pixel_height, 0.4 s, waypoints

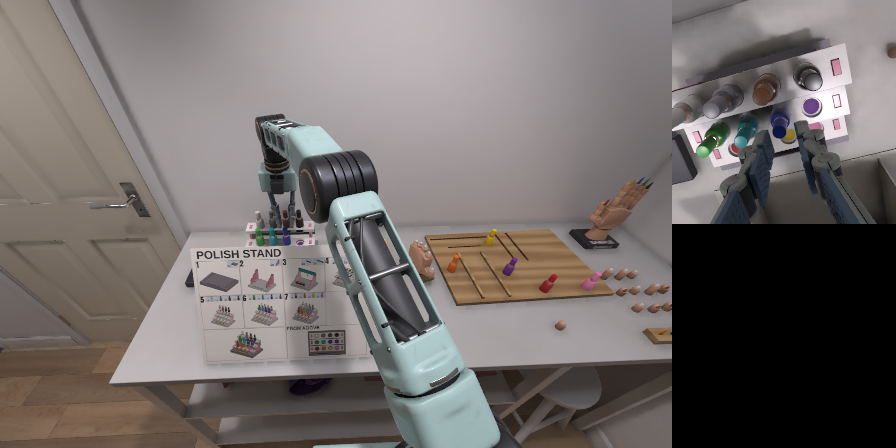R -155 525 636, -1 100 -1, 100 1 4, 25. Base. Head -2 40. Camera 713, 0 65 76, 100 0 0

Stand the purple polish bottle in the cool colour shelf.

R334218205503500500506 B500500500
